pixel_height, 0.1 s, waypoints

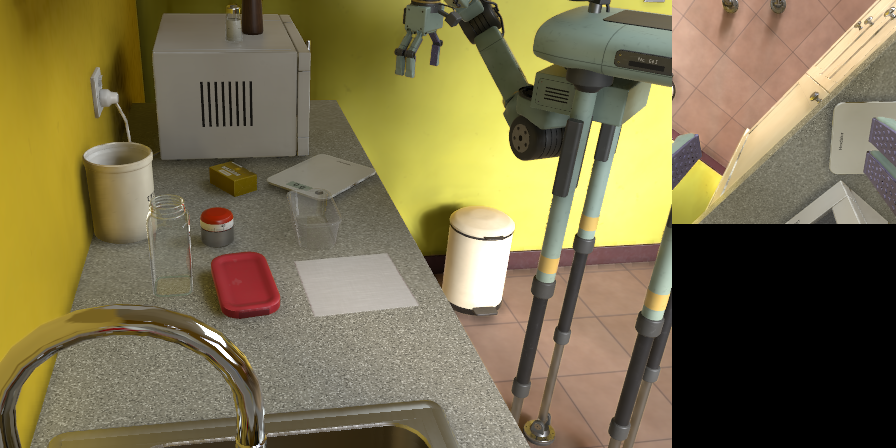R 207 406 1580, 0 100 0, -60 0 -80, 120. Camera 647, 2 46 89, 100 -4 0

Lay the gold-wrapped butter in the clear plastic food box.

R409072237498512498501
